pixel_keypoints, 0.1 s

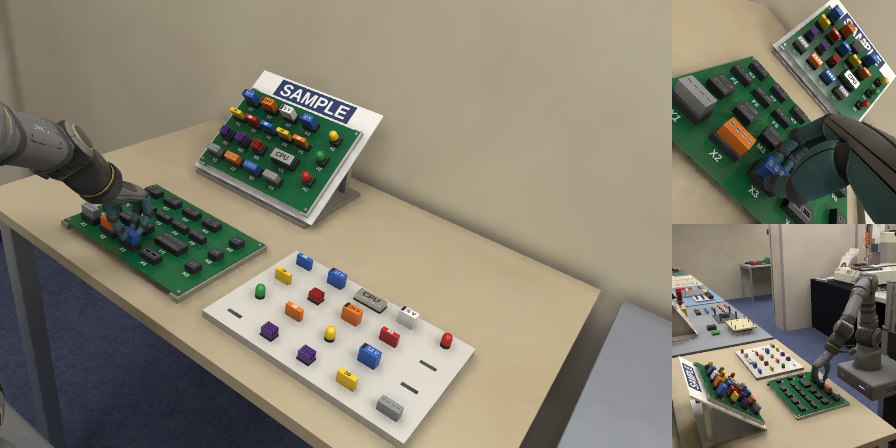R -342 13 945, -14 83 54, 57 -38 73, 9, tips 13 29 104, 20 51 105, 5 51 105. Base. Camera 581, 14 -84 -52

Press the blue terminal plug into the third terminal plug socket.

R289413500286515498302503502t500499500i500503501m500502500 B500500500
